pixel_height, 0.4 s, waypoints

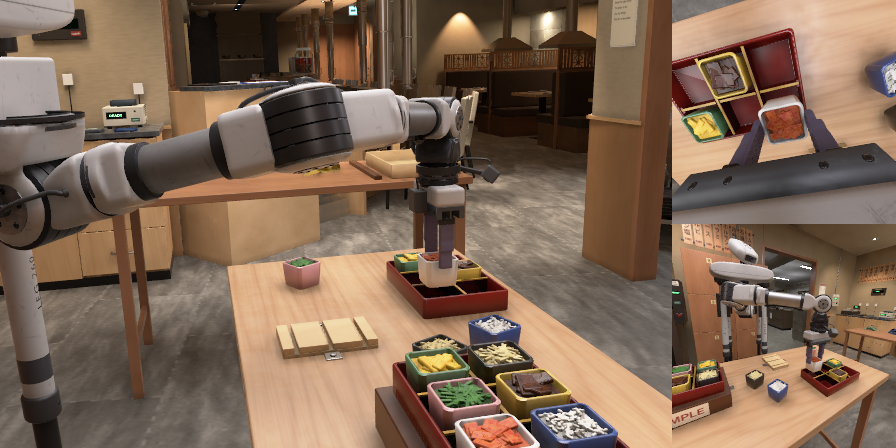R 157 311 1031, 0 100 -1, 20 -1 -98, 56. Base. Camera 405, -1 24 97, 100 3 0

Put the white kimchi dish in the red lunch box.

R437279052500500501515 B500500500
